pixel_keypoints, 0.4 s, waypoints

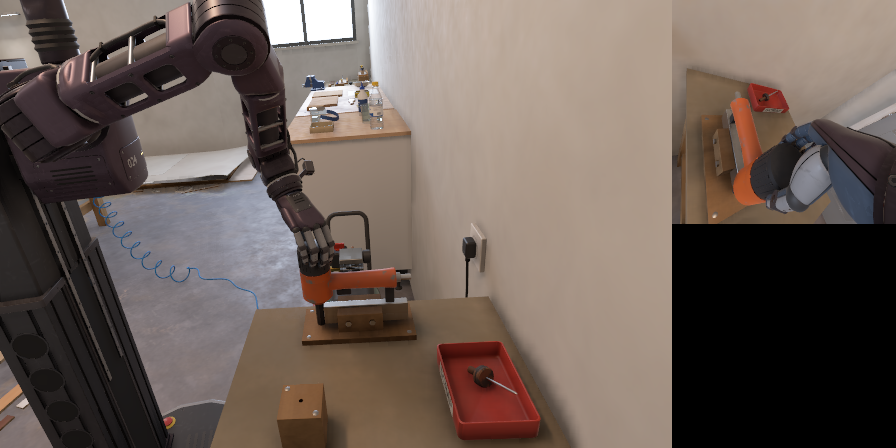R -39 54 748, 9 91 41, 60 28 -75, 51, tips 5 7 104, 22 69 105, 4 72 106, -11 66 102, -23 65 92. Base. Camera 524, -9 -91 -41

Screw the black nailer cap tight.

R470451499463529514493557482t507485500i497514500m500512500r500516500l500517497 B500500500
